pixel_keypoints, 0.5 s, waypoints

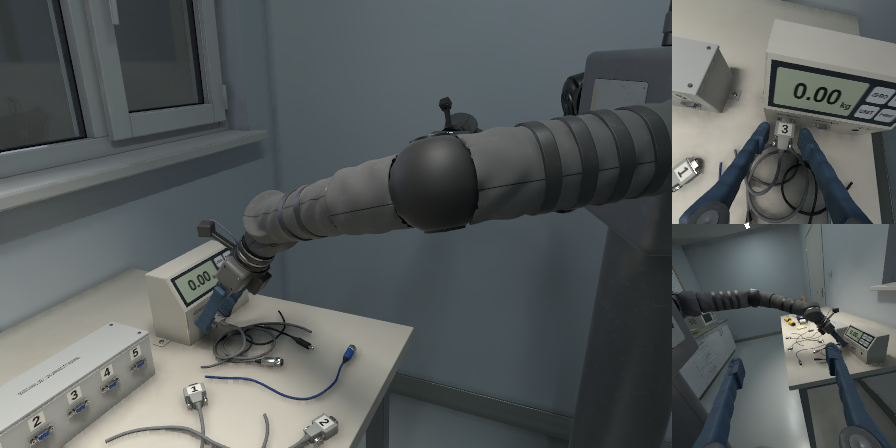R 220 -146 1013, -44 40 -80, -89 -9 44, 124. L -226 170 852, -51 70 50, 41 -31 86, 44. Camera 1290, -3 -94 -33

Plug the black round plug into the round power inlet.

R610380500 L409541485393600481387634480
